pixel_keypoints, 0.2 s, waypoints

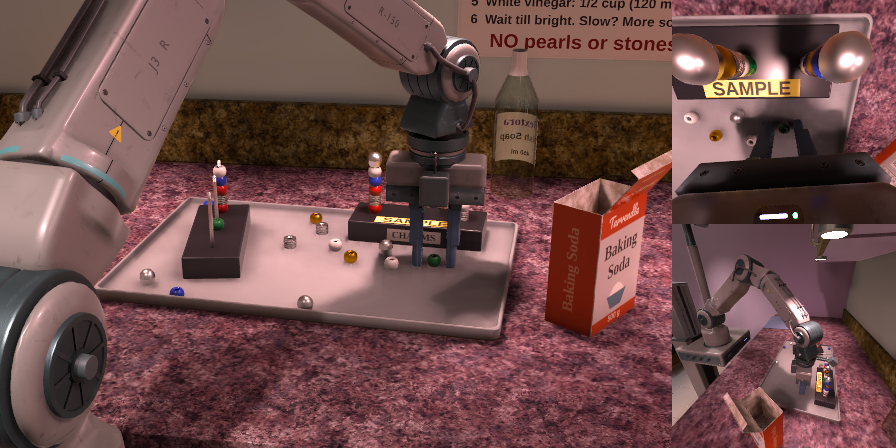R 116 36 1142, 1 92 38, 99 5 -15, 28. Base. Camera 494, -1 -92 -39

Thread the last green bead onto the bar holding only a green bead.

R599400500583543499610545501 B500500500
